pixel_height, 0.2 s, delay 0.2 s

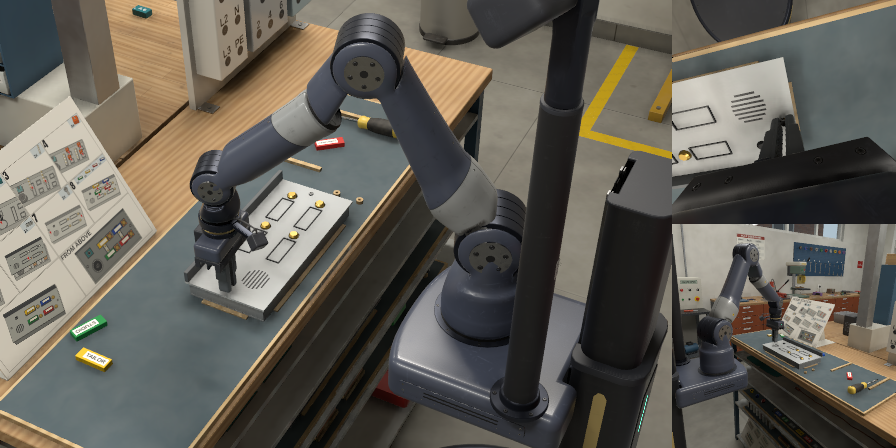R -204 1228 1319, 0 100 0, -39 0 -92, 8. Base. Camera 1293, -1 64 77, 100 2 0

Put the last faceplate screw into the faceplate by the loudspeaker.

R227282063500500500492
